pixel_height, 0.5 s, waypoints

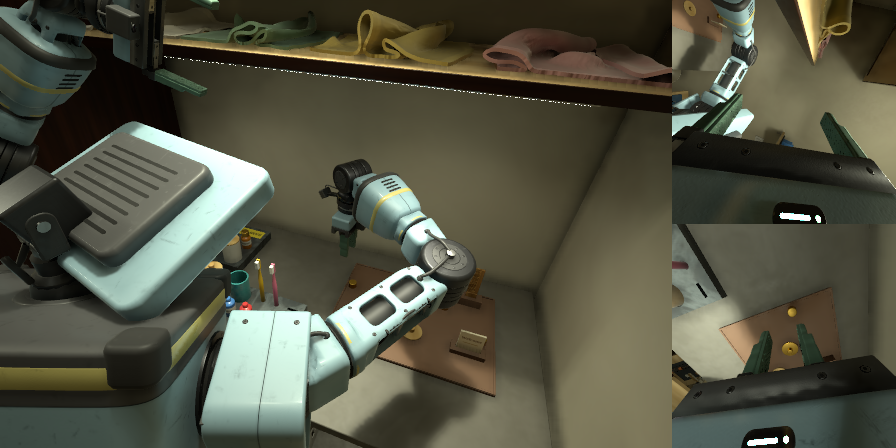R 49 578 730, 0 100 0, 46 0 89, 36. L -189 86 556, 92 32 -21, 31 -95 -4, 110. Base. Camera 734, 2 57 82, 100 -3 0

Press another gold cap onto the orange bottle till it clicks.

R352274049500487499500 L201048647 B500500500
